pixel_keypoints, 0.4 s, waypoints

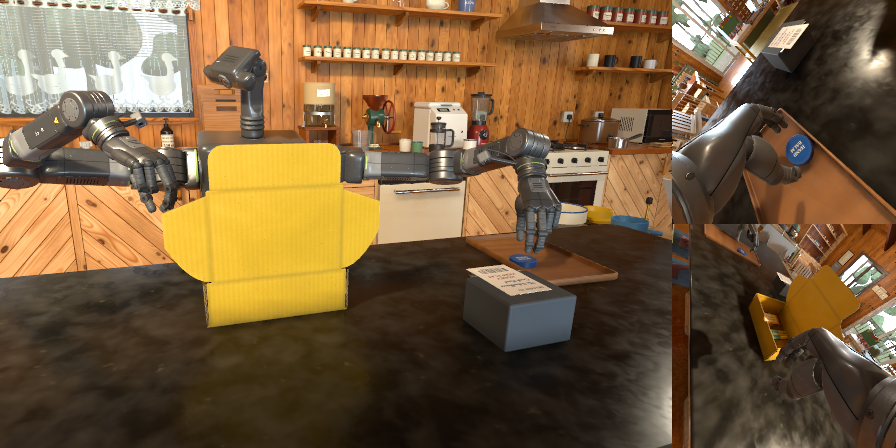R -337 -37 870, 15 97 20, 91 -6 -40, 21, tips 15 29 125, 24 64 125, 6 65 125, -10 40 66, -21 39 59. L 411 37 989, -1 96 26, 7 -26 96, 67, tips 15 -6 124, 24 -88 125, 6 -87 125, -10 -41 66, -22 -39 59. Base. Camera 353, 1 -96 -27

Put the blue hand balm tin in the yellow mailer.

R309375500316471498330469501t500501499i500500500m500500500r500500500l500500500 L692470511676540513696561508t500501500i500500500m500500500r500500499l500500499 B500500500
